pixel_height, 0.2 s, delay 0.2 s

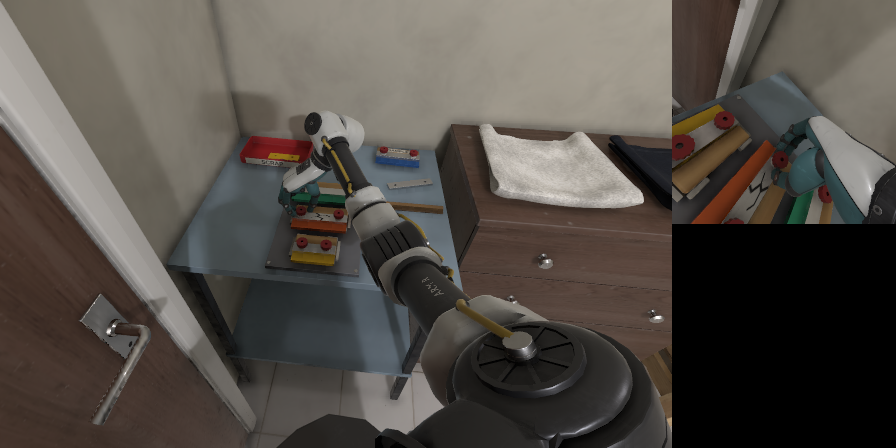R -77 552 589, 1 100 0, -99 1 -14, 26, tips 14 26 124, 24 68 125, 6 67 125, -10 43 56, -22 42 51. Base. Head -39 44. Camera 611, 1 72 70, 100 -2 0

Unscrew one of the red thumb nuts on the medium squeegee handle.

R301208058500584500508t500496500i500504501m500504500r500498507l501498506 B500500500 E501500
